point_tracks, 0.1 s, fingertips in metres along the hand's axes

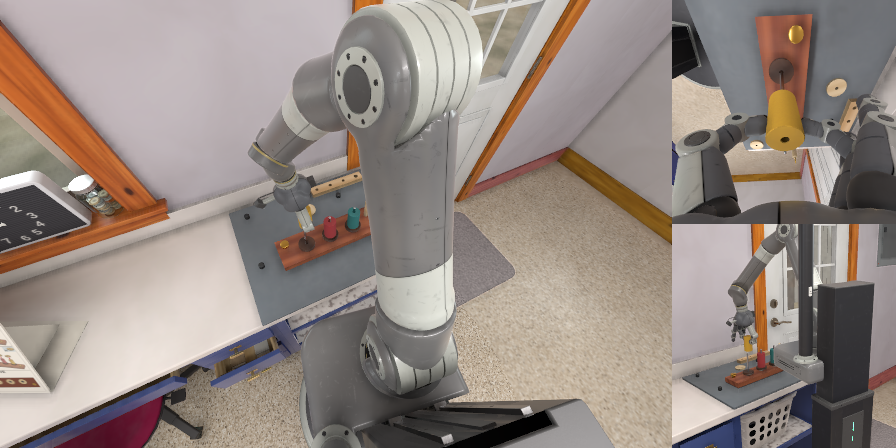R -96 -27 817, 15 47 87, -36 -79 49, 36, tips 0 -31 158, 30 102 174, 0 29 159, -30 100 175. Base. Head -15 56. Camera 1661, 0 -57 -82
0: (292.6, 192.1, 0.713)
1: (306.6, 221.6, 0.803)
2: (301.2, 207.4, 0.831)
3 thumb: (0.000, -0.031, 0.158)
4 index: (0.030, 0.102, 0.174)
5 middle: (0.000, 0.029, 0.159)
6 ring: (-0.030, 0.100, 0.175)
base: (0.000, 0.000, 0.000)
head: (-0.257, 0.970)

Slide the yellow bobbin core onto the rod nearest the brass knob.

0: (289.8, 195.0, 0.715)
1: (303.3, 221.9, 0.810)
2: (299.4, 211.4, 0.830)
3 thumb: (0.000, -0.023, 0.155)
4 index: (0.030, 0.101, 0.174)
5 middle: (0.000, 0.016, 0.154)
6 ring: (-0.030, 0.099, 0.175)
head: (-0.255, 0.970)
